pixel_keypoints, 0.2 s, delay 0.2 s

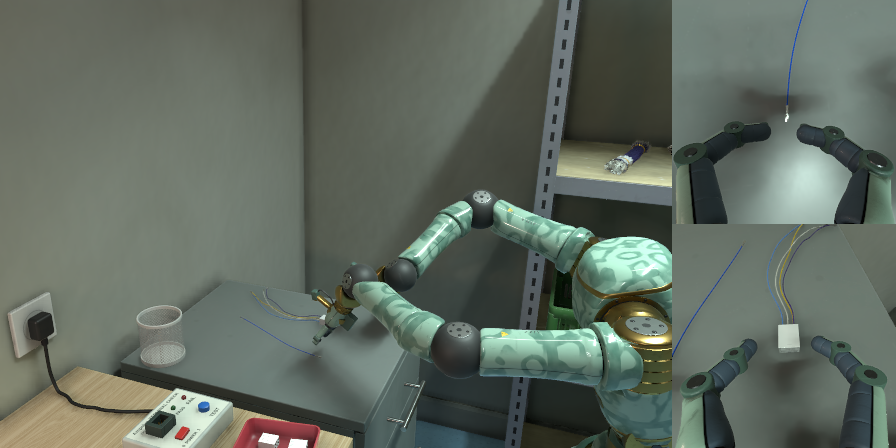R 5 175 1361, -74 40 54, 45 -30 84, 35, tips 0 -23 97, 0 23 96. L -31 232 1243, -44 72 53, 51 -29 81, 14, tips 0 13 85, 0 -13 85. Camera 689, 1 -94 -34

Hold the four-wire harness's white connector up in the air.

R543589500495626498508609502t500499499i500500500 L505634516485684518474697514t500500500i500500500
